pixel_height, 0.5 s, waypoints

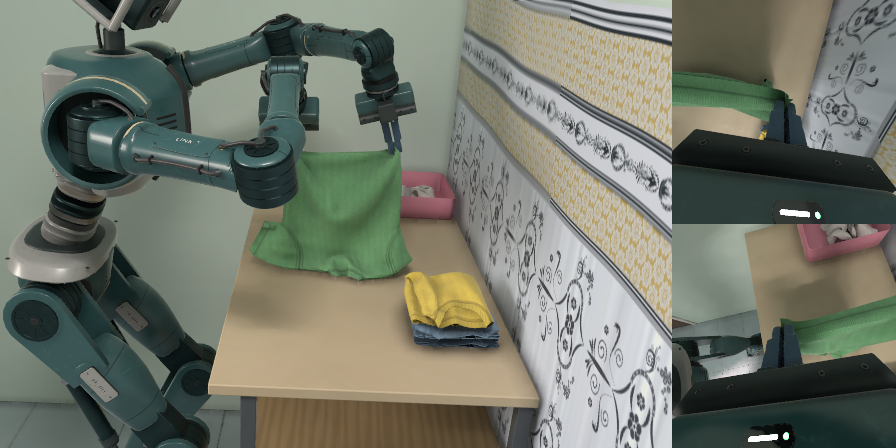R -65 379 1390, 4 76 64, 100 -5 -1, 4. L 141 374 1393, 29 93 21, 96 -29 -2, 4. Base. Camera 646, 2 37 93, 100 -6 0

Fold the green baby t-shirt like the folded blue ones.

R292119325508499500503 L399123328500501489502
